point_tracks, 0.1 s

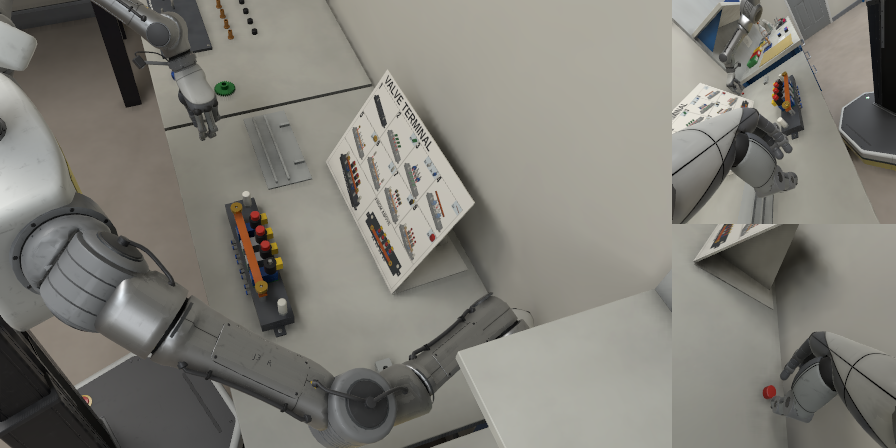R 351 252 1294, 18 62 76, 19 -79 59, 16, tips 15 28 134, 16 73 135, 7 47 81, -11 43 71. L -322 -228 1504, -2 59 80, -60 -65 47, 29, tips 15 -28 134, 26 -73 136, 6 -73 136, -11 -43 71. Base. Camera 1221, 2 -60 -80
0: (508.1, 316.7, 1.202)
1: (506.3, 354.1, 1.284)
2: (506.9, 338.5, 1.304)
3: (0.015, 0.028, 0.134)
4: (0.016, 0.073, 0.135)
5: (0.007, 0.047, 0.081)
6: (-0.011, 0.043, 0.071)
10: (191.4, 88.5, 1.408)
11: (194.6, 121.2, 1.515)
12: (204.9, 133.0, 1.493)
13: (0.015, -0.028, 0.134)
14: (0.026, -0.073, 0.136)
15: (0.006, -0.073, 0.136)
16: (-0.011, -0.043, 0.071)
base: (0.000, 0.000, 0.000)

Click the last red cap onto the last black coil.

0: (507.1, 318.3, 1.205)
1: (505.4, 355.6, 1.286)
2: (506.0, 339.9, 1.307)
4: (0.016, 0.072, 0.135)
5: (0.006, 0.047, 0.080)
6: (-0.011, 0.043, 0.070)
10: (191.3, 88.4, 1.408)
11: (194.6, 121.2, 1.516)
12: (204.9, 133.0, 1.493)
13: (0.015, -0.028, 0.135)
16: (-0.011, -0.044, 0.070)
